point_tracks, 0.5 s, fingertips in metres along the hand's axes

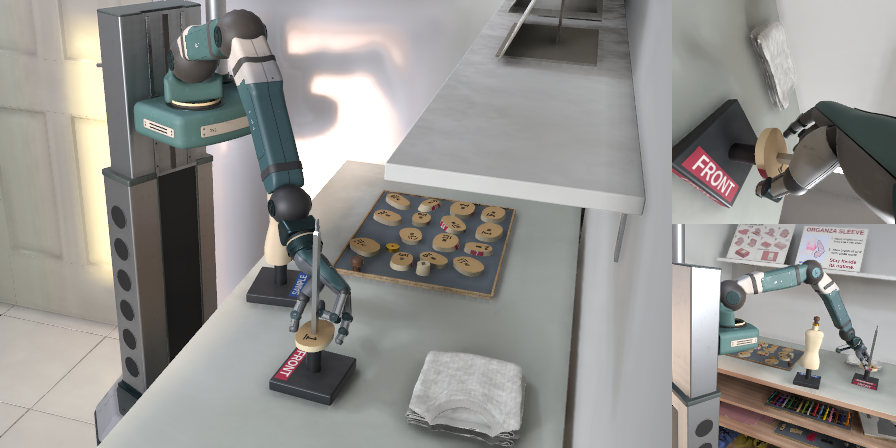R -32 186 1414, -27 95 -17, 90 18 -40, 49, tips 15 3 124, 15 90 125, 7 43 72. Base. Camera 861, 3 -91 -42
0: (335.0, 263.9, 1.435)
1: (299.2, 325.3, 1.428)
2: (334.6, 334.5, 1.400)
3 thumb: (0.015, 0.003, 0.124)
4 index: (0.015, 0.090, 0.125)
5 middle: (0.007, 0.043, 0.072)
base: (0.000, 0.000, 0.000)

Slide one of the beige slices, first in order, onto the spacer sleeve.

0: (338.7, 250.8, 1.444)
1: (303.8, 312.2, 1.436)
2: (339.1, 320.6, 1.410)
5 middle: (0.006, 0.044, 0.076)
